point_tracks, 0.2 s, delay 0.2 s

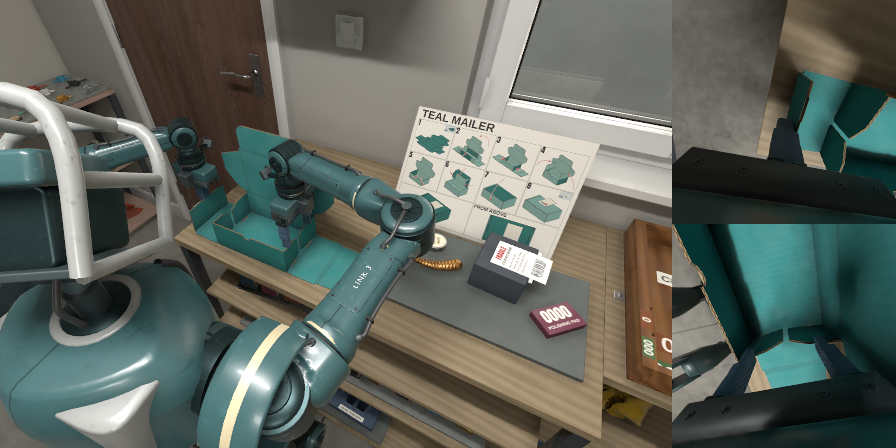R -95 16 884, 2 73 69, 47 -61 63, 82. L -365 -65 1010, 1 73 68, 88 31 -35, 0. Base. Camera 701, -2 -73 -69
0: (290.9, 191.0, 0.802)
1: (284.5, 243.2, 0.852)
2: (307.0, 217.2, 0.916)
10: (192.2, 163.3, 0.929)
11: (207.0, 200.7, 1.007)
12: (201.6, 198.7, 1.014)
base: (0.000, 0.000, 0.000)

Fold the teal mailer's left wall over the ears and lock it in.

0: (292.2, 193.7, 0.811)
1: (285.5, 245.6, 0.859)
2: (307.8, 219.9, 0.925)
10: (199.4, 154.2, 0.892)
11: (218.4, 195.4, 0.965)
12: (204.6, 190.4, 0.982)
